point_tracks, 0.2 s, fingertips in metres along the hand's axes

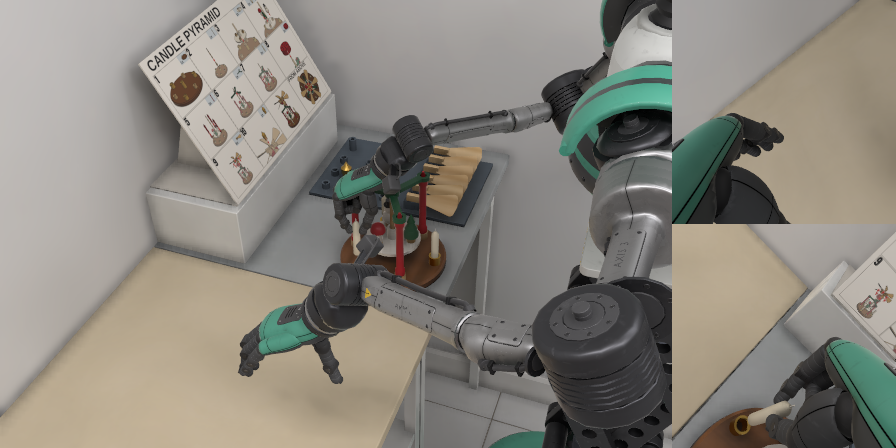R 36 7 1510, 6 78 62, -97 -10 22, 2, tips 15 34 124, 16 58 125, 7 45 62, -10 42 56, -22 41 51. L -55 196 1121, 6 78 62, 93 17 -31, 96, tips 15 12 123, 21 -106 124, 4 -106 125, -13 -107 122, -28 -104 102. Base. Camera 1075, -6 -78 -62
0: (351.7, 173.8, 1.435)
1: (360.6, 227.3, 1.508)
2: (348.8, 226.0, 1.513)
3 thumb: (0.015, 0.034, 0.124)
4 index: (0.016, 0.058, 0.125)
5 middle: (0.007, 0.045, 0.062)
6 ring: (-0.010, 0.042, 0.056)
7 little: (-0.022, 0.041, 0.051)
10: (286.2, 302.5, 1.046)
11: (334.2, 374.9, 1.103)
12: (256.8, 355.6, 1.139)
13 thumb: (0.015, 0.012, 0.123)
14 index: (0.021, -0.106, 0.124)
15 middle: (0.004, -0.106, 0.125)
16 ring: (-0.013, -0.107, 0.122)
17 little: (-0.028, -0.104, 0.102)
base: (0.000, 0.000, 0.000)

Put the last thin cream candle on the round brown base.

0: (352.4, 183.2, 1.450)
1: (360.2, 235.8, 1.522)
2: (349.7, 234.6, 1.526)
3 thumb: (0.016, 0.045, 0.121)
4 index: (0.018, 0.046, 0.121)
6 ring: (-0.011, 0.042, 0.056)
7 little: (-0.021, 0.041, 0.052)
10: (286.1, 302.7, 1.046)
11: (334.2, 375.0, 1.103)
12: (256.7, 355.7, 1.139)
